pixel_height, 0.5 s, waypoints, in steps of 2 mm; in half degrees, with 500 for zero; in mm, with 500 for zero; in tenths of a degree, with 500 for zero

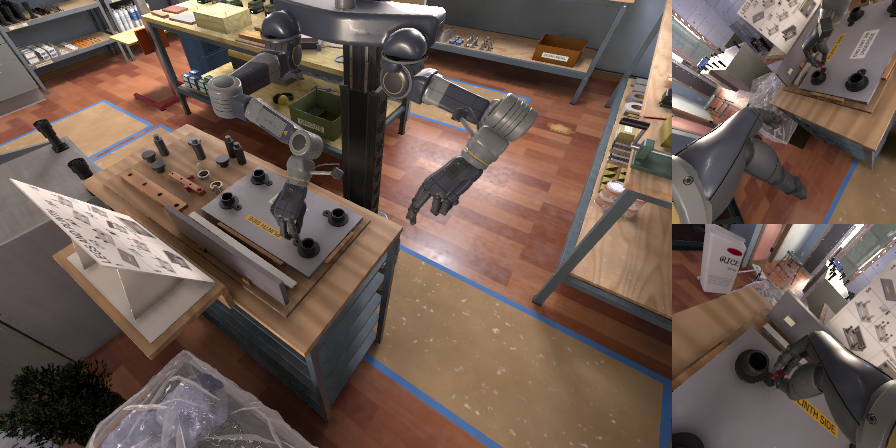R -136 672 572, -3 100 -6, -44 -7 -89, 5, tips 14 36 124, 24 56 125, 6 58 125, -10 43 56, -22 42 50. L 203 537 518, 0 100 0, 92 0 40, 96, tips 15 12 123, 23 -106 124, 6 -106 125, -10 -40 66, -22 -39 60. Base. Camera 1605, -3 75 67, 100 4 0

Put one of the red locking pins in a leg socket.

R294231467500500500495t501516494i498492497m500492496r500500500l500500500 L433208534t500500500i500500500r500500500l501501500 B500500500
